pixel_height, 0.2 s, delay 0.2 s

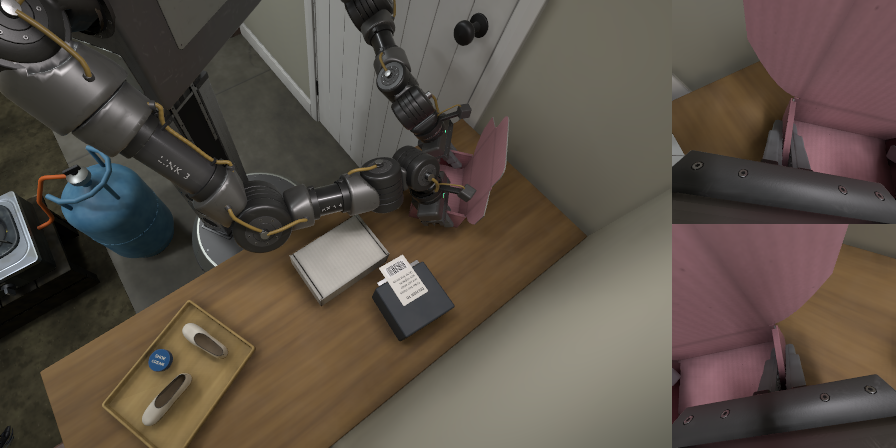R 279 743 354, 55 82 -14, -25 0 -97, 7. L 323 744 520, 68 71 -18, -25 -1 -97, 6. Base. Camera 767, 2 91 42, 100 -2 0

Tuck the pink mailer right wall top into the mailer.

R448219022495499479501 L456162019499499498499 B500500500
